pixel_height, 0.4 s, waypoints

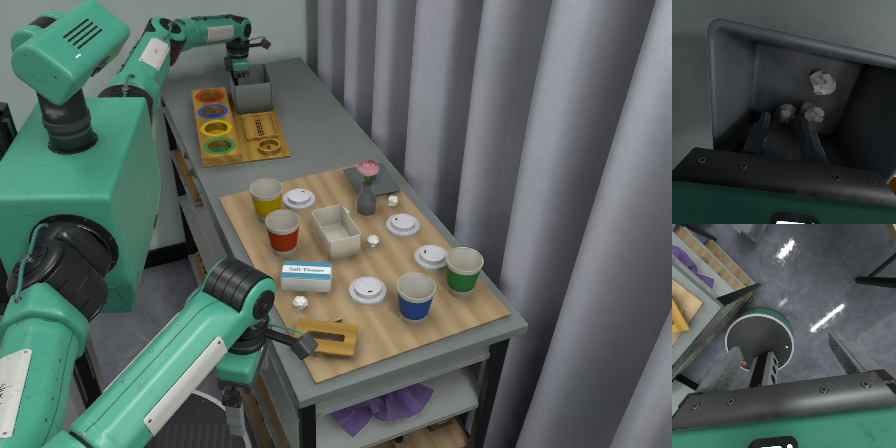R -120 820 622, -1 100 0, -19 0 -98, 110. L -296 1032 1961, -1 100 0, 24 1 -97, 35. Base. Camera 1080, 0 63 78, 100 -1 0

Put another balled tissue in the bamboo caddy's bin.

R249392260 L239069120500500500500 B500500500
